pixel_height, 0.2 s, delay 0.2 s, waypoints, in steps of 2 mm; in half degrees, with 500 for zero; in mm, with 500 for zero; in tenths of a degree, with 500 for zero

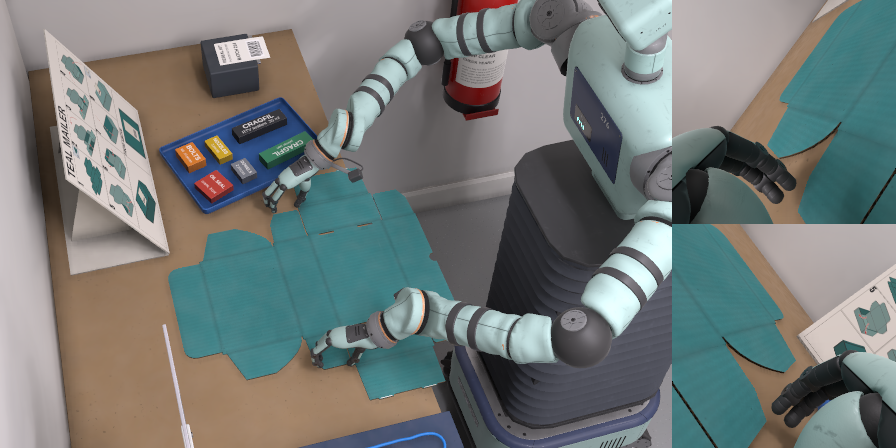R -74 1487 1297, -24 97 -7, -86 -25 -45, 42, tips 14 11 105, 18 65 105, 3 66 105. L 27 1487 929, -24 97 -6, 97 24 6, 43, tips 14 -9 104, 18 -65 105, 3 -65 105. Base. Camera 2307, 2 77 64, 100 -2 0

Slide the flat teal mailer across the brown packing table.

R285203409501500499505t498495500i500502500m500502500 L335358409500500499499t502500501i500501500m500501500 B500500500
